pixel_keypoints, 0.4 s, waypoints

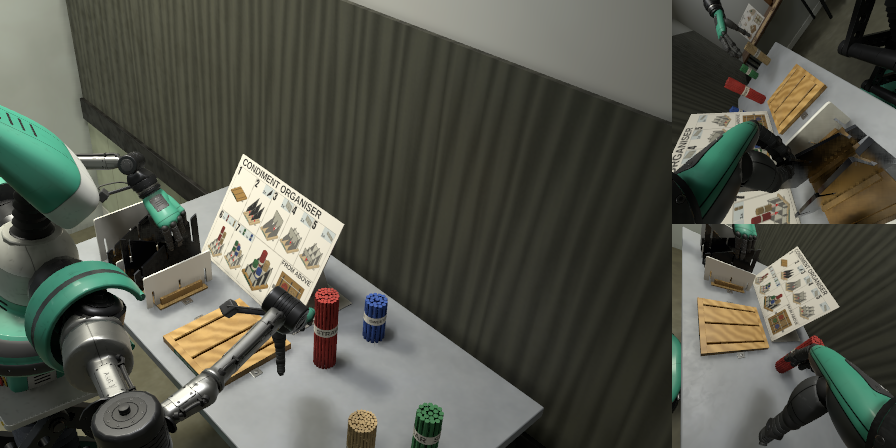R -100 242 1389, -4 82 57, 7 -57 82, 96, tips 15 -12 123, 21 106 124, 4 106 125, -13 107 122, -28 104 102. L -414 47 1784, 14 72 68, -65 -45 61, 0, tips 15 -38 124, 24 -53 126, 6 -53 125, -10 -40 59, -20 -38 54. Base. Camera 1194, 4 -82 -56

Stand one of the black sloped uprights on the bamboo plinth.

R448613500t500500500r500500500 L320430467t503479491i497513495m499509495r500500500l501500500 B500500500
